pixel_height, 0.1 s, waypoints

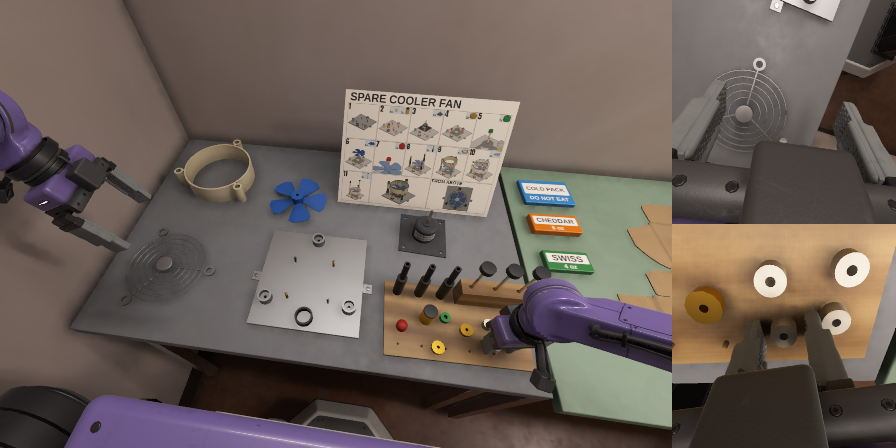R 335 658 166, 0 100 0, 100 0 4, 36. L -348 409 308, 38 93 1, 3 -1 -100, 94. Base. Head 8 54. Camera 681, 0 81 59, 100 0 0

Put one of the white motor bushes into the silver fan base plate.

R496345024500501500500 L128218273500499500500 E499500
